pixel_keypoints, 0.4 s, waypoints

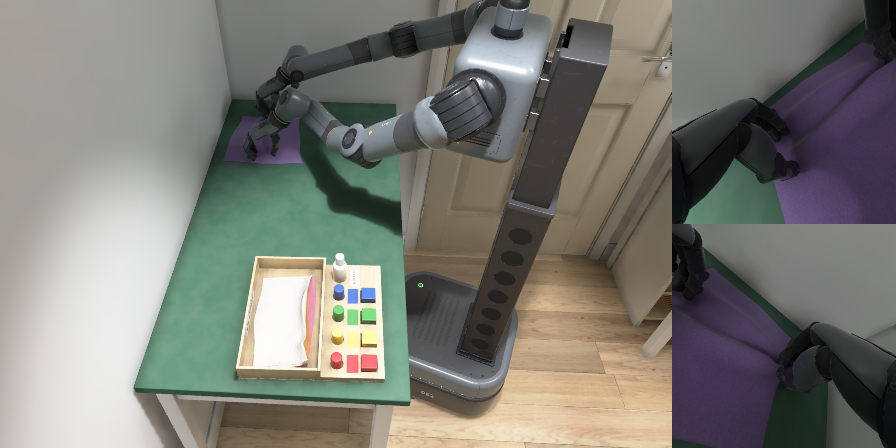R -225 -374 1780, 0 70 72, -100 -1 2, 0, tips 17 46 121, 25 58 124, 6 57 124, -13 53 121. L -228 -230 1657, -1 70 71, 100 2 -1, 42, tips 17 -17 124, 26 -76 125, 6 -76 125, -15 -77 121. Base. Camera 1051, 0 -69 -72

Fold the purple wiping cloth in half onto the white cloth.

R430288500436335500431335500t504523487i499482492m500490495r500501500 L424346503439393503417393503t500499500i500499500m500499500r500502500 B500500500
